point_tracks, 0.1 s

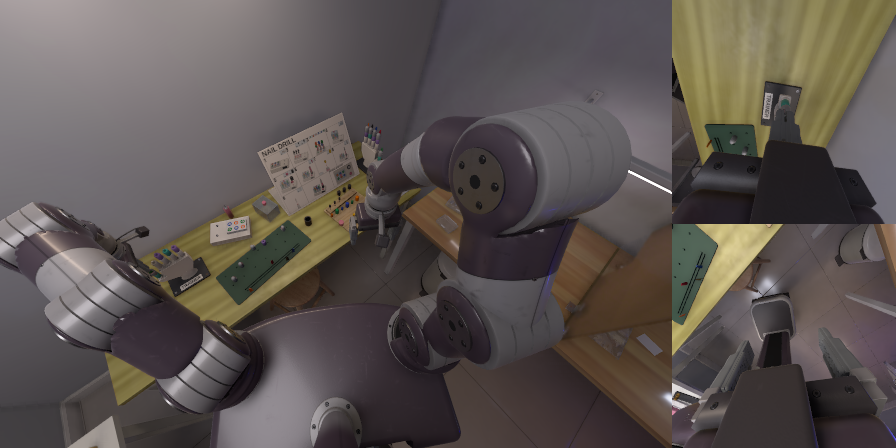R 97 32 646, 0 54 84, 99 -12 8, 94. L -611 146 769, -2 52 85, -62 -68 39, 1. Base. Camera 1676, 0 -54 -84
0: (378.1, 208.4, 0.545)
1: (350.2, 237.7, 0.642)
2: (392.2, 232.6, 0.650)
10: (113.2, 253.4, 0.666)
11: (140.9, 266.5, 0.773)
12: (143.0, 271.6, 0.765)
base: (0.000, 0.000, 0.000)

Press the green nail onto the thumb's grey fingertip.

0: (378.2, 208.4, 0.545)
1: (350.2, 237.7, 0.642)
2: (392.2, 232.6, 0.651)
10: (114.7, 254.1, 0.671)
11: (142.1, 267.2, 0.778)
12: (144.0, 271.9, 0.770)
